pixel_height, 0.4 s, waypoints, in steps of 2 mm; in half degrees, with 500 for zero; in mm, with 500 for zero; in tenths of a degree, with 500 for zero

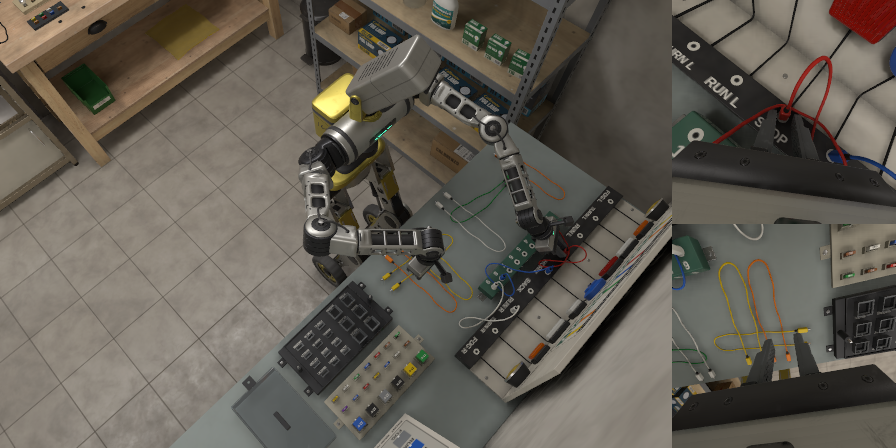R 190 1442 553, 0 100 0, -71 0 -71, 28. L 658 1568 668, 66 72 -21, -30 0 -95, 22. Base. Camera 2469, -4 89 44, 100 5 0

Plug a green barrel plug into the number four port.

R422270514500500500500 L550238477500500500500 B500500500
